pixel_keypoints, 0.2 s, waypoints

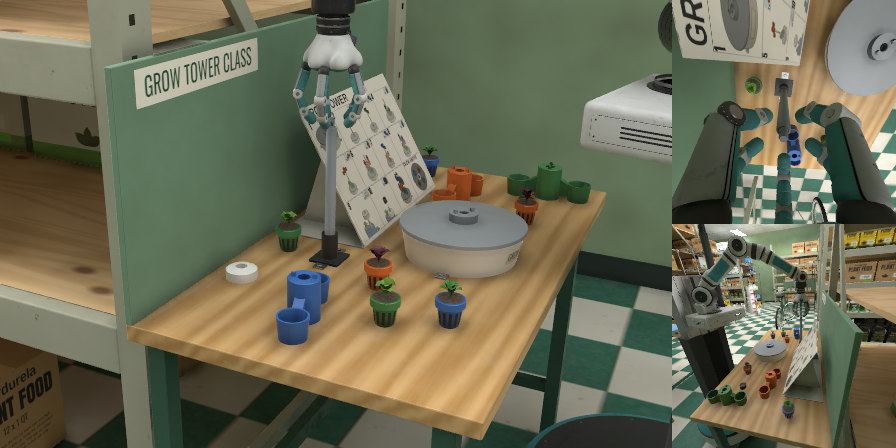R -7 -195 1503, -1 93 37, 29 36 -89, 55, tips 0 -35 147, 33 -11 147, 21 29 147, -21 29 147, -33 -11 147. Base. Camera 655, 2 -93 -37

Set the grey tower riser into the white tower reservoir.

R496265507490356503500369511t500504498i494502498m497496498r503495498l506502498
